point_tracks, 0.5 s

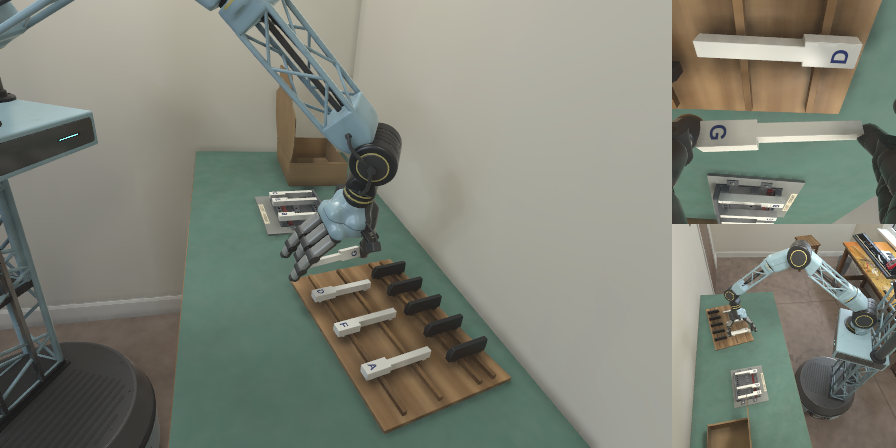R -7 68 867, -27 67 69, -88 11 -45, 129, tips 0 -79 176, 30 96 176, 0 74 179, -30 95 176. Base. Camera 555, 10 -88 -47
0: (347.9, 216.7, 0.784)
1: (361.2, 249.6, 0.900)
2: (299.7, 259.7, 0.833)
3: (0.000, -0.079, 0.176)
4: (0.030, 0.096, 0.176)
5: (0.000, 0.074, 0.179)
6: (-0.030, 0.095, 0.176)
base: (0.000, 0.000, 0.000)

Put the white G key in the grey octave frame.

0: (336.9, 203.1, 0.818)
1: (358.1, 249.8, 0.898)
2: (302.1, 258.1, 0.841)
3: (0.000, -0.062, 0.179)
4: (0.030, 0.095, 0.176)
5: (0.000, 0.049, 0.181)
